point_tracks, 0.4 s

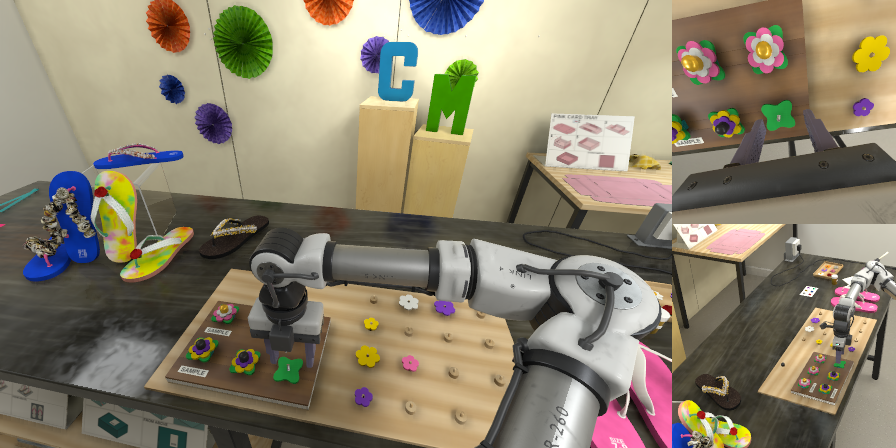R -78 236 534, 0 85 53, 99 6 -10, 54. Base. Camera 555, 0 -85 -53
0: (285.2, 308.5, 0.470)
1: (271.0, 353.8, 0.537)
2: (311.7, 357.9, 0.530)
base: (0.000, 0.000, 0.000)

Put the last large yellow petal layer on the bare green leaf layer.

0: (352.9, 290.6, 0.487)
1: (330.0, 341.4, 0.545)
2: (371.1, 335.7, 0.555)
